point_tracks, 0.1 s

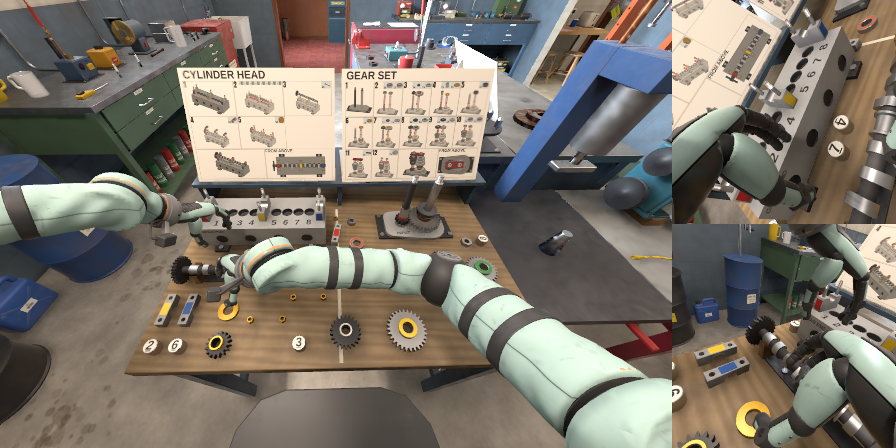R -239 136 474, -47 76 44, -52 -64 56, 40, tips 13 3 98, 13 75 99, 5 36 62. L -288 23 536, 0 66 75, -48 66 -58, 51, tips 13 -8 104, 20 -71 105, 5 -71 105. Base. Head -1 41. Camera 548, 1 -66 -75
0: (238.1, 246.7, 0.421)
1: (225.4, 299.2, 0.457)
2: (218.8, 276.3, 0.491)
3: (0.013, 0.003, 0.098)
4: (0.013, 0.075, 0.099)
5: (0.005, 0.036, 0.062)
10: (190.5, 194.7, 0.447)
11: (202.7, 243.3, 0.516)
12: (226.2, 223.0, 0.557)
13: (0.013, -0.008, 0.104)
14: (0.020, -0.071, 0.105)
15: (0.005, -0.071, 0.105)
base: (0.000, 0.000, 0.000)
head: (-0.022, 0.720)

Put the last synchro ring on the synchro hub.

0: (241.5, 251.2, 0.433)
1: (228.7, 302.2, 0.468)
2: (222.0, 279.4, 0.502)
4: (0.013, 0.076, 0.099)
10: (191.4, 194.5, 0.446)
11: (203.2, 243.1, 0.515)
12: (226.9, 222.7, 0.557)
13: (0.013, -0.007, 0.105)
